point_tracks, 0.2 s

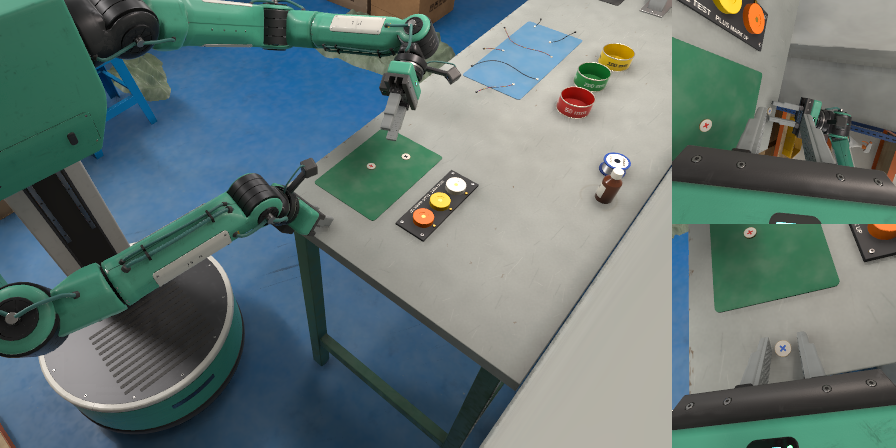R -33 -18 1000, 49 10 86, 71 53 -46, 31. L 108 -190 990, -30 94 -15, -31 -25 -92, 40. Camera 1579, -3 -63 -78
0: (284.6, 206.7, 0.897)
1: (310.4, 207.8, 1.012)
2: (327.7, 221.0, 0.989)
10: (405.7, 74.9, 1.008)
11: (385.6, 121.9, 0.962)
12: (392.0, 134.6, 1.017)

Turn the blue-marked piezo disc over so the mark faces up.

0: (284.3, 206.2, 0.899)
1: (309.8, 207.4, 1.015)
2: (327.3, 220.7, 0.991)
10: (405.5, 74.8, 1.008)
11: (385.4, 121.7, 0.962)
12: (391.7, 134.5, 1.018)
